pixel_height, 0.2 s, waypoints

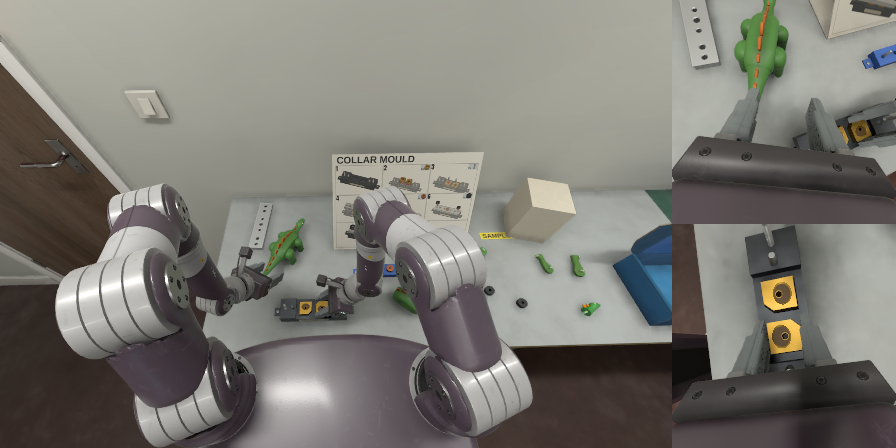R -46 877 300, -59 81 -2, -3 0 100, 37. L -192 785 370, 32 71 62, 89 0 -46, 56. Base. Camera 919, 0 82 57, 100 0 0

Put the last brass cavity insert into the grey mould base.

R320306039500500500464 L269271134 B500500500
